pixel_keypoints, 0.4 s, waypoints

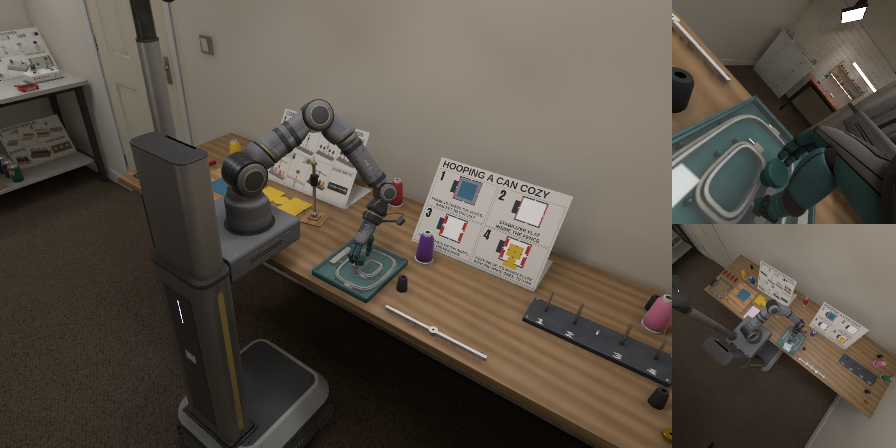R 77 106 1442, -9 85 51, -64 35 -69, 50, tips 13 3 104, 18 65 105, 4 66 106. Base. Camera 1706, 2 -84 -55

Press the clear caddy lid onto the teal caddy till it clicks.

R530469472531516471520526475t499509500i500500500m500500500 B500500500
